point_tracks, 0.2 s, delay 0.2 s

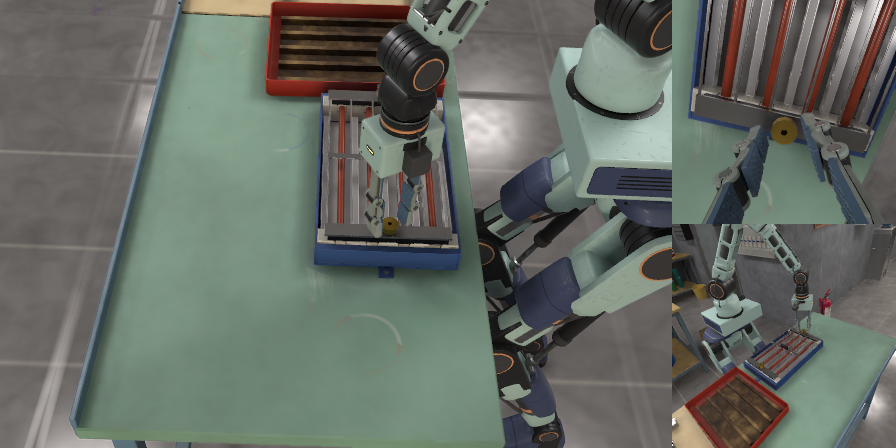R 80 -11 1157, -4 66 75, 88 -33 34, 38. Base. Camera 941, 4 -66 -75
0: (398.1, 155.9, 1.067)
1: (372.7, 222.1, 1.147)
2: (406.5, 209.2, 1.167)
base: (0.000, 0.000, 0.000)

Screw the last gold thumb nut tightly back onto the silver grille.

0: (397.7, 156.5, 1.067)
1: (387.6, 230.7, 1.138)
2: (391.9, 201.9, 1.176)
